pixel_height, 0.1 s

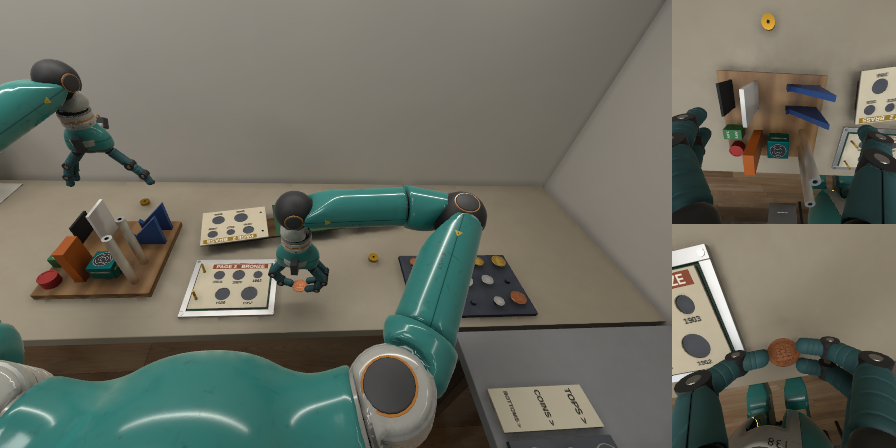R -48 598 418, 2 100 0, 100 -2 -8, 26, tips 0 -23 130, 12 20 131, -12 20 131. L -518 462 607, 0 100 0, 100 0 6, 126, tips 0 88 137, 12 -87 138, -12 -87 138. Base. Camera 651, 4 68 73, 100 -6 0

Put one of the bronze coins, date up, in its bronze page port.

R276284054500501501485t500505498i500495498m500496499 L111181189t500500499i500499499m500500501 B500500500
